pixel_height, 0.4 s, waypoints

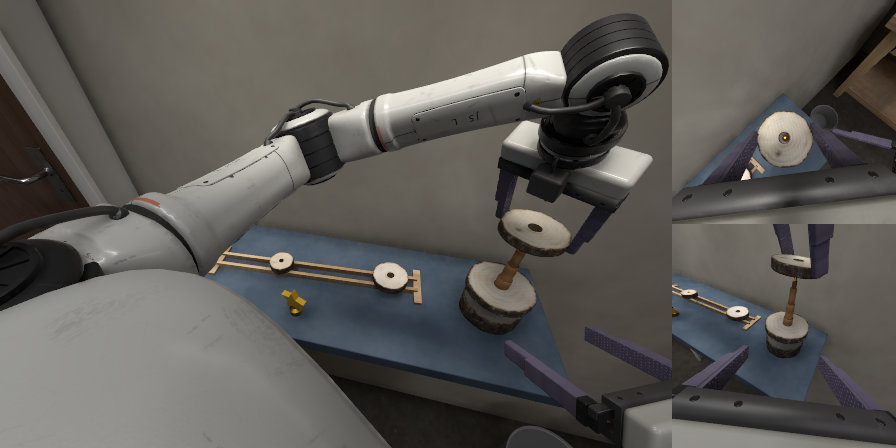R 329 418 217, -15 53 83, 98 0 17, 128. L 312 291 343, 32 91 27, 64 0 -77, 96. Base. Head 49 40. Camera 515, 0 64 77, 100 0 0

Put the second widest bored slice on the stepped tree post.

L523247175500500500490 B500500500
